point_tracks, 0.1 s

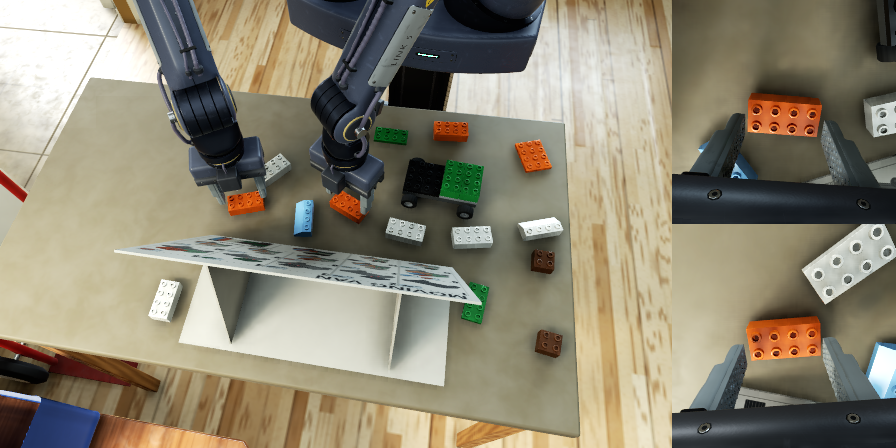R -165 -54 861, 5 47 88, 99 -17 3, 62. L 22 -48 846, 5 46 88, 81 50 -31, 62. Base. Camera 773, -5 -46 -88
0: (223.0, 151.3, 0.755)
1: (217.4, 196.0, 0.859)
2: (263.6, 188.3, 0.862)
10: (345.0, 154.2, 0.739)
11: (367.2, 206.8, 0.833)
12: (328.5, 183.8, 0.858)
base: (0.000, 0.000, 0.000)

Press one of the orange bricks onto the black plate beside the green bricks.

0: (223.1, 151.4, 0.755)
1: (217.4, 196.1, 0.859)
2: (263.6, 188.4, 0.862)
10: (345.1, 156.3, 0.744)
11: (367.1, 208.3, 0.838)
12: (328.6, 185.5, 0.863)
